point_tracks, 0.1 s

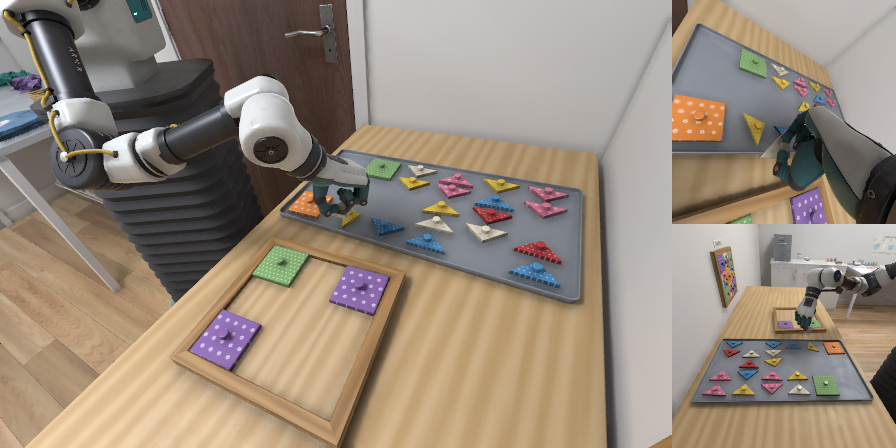R 14 -24 593, 11 76 64, 84 -42 35, 3, tips 18 33 106, 18 59 107, 6 43 70, -10 41 62, -22 40 56. Base. Camera 440, -11 -75 -65
0: (335.4, 151.3, 0.515)
1: (337.2, 212.4, 0.589)
2: (347.7, 207.3, 0.597)
3: (0.018, 0.033, 0.106)
4: (0.018, 0.059, 0.107)
5: (0.006, 0.043, 0.070)
6: (-0.010, 0.041, 0.062)
7: (-0.022, 0.040, 0.056)
base: (0.000, 0.000, 0.000)

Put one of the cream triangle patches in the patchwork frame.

0: (316.1, 161.4, 0.498)
1: (321.6, 223.1, 0.572)
2: (330.9, 216.8, 0.582)
3: (0.018, 0.033, 0.105)
4: (0.018, 0.057, 0.107)
6: (-0.010, 0.040, 0.062)
7: (-0.021, 0.040, 0.056)
